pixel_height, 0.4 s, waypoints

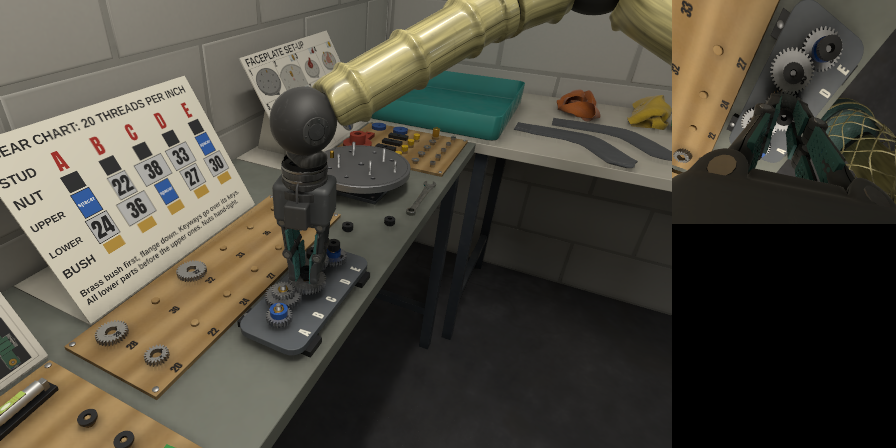R -39 439 578, 0 100 0, 97 0 -23, 19. Camera 509, 1 53 85, 100 -1 0

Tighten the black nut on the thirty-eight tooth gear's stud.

R306263071500499500512
